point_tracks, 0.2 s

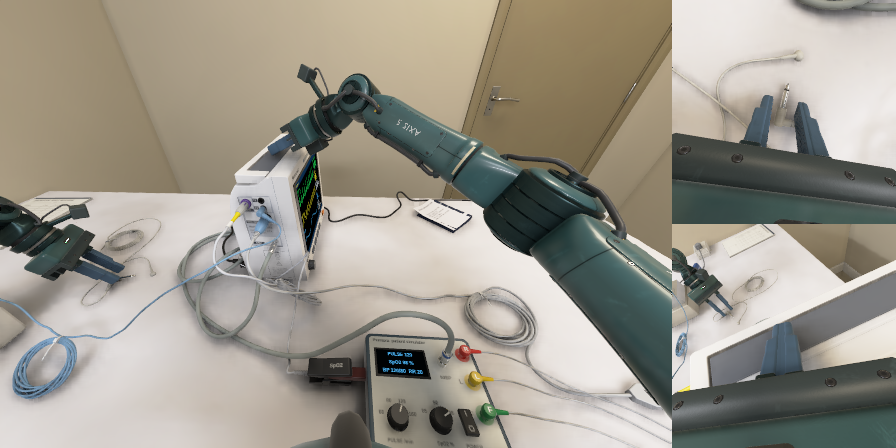R -131 -163 499, -82 22 52, 35 -53 78, 0. L -515 113 537, 44 61 65, 38 53 -76, 26. Base. Camera 423, 0 -83 -56
0: (318.0, 122.3, 0.437)
1: (271.7, 148.6, 0.491)
2: (276.8, 146.1, 0.507)
10: (47.9, 242.9, 0.458)
11: (109.3, 278.9, 0.519)
12: (116.1, 265.1, 0.554)
base: (0.000, 0.000, 0.000)

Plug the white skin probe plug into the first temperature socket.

0: (317.2, 128.6, 0.446)
1: (272.8, 155.5, 0.502)
2: (277.8, 152.9, 0.517)
10: (51.6, 244.5, 0.465)
11: (110.9, 280.7, 0.524)
12: (118.6, 266.7, 0.559)
